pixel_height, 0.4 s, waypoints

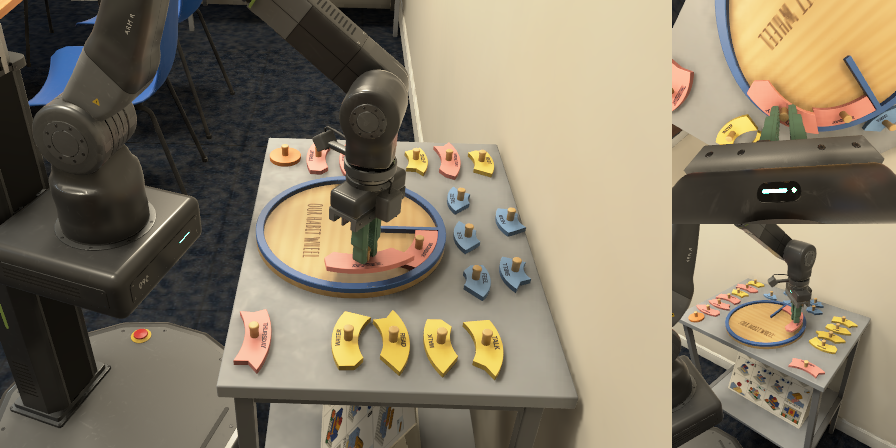R 53 621 797, -1 100 0, 64 0 77, 12. Camera 681, 1 59 81, 100 -2 0

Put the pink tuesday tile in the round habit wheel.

R364254051500500499496
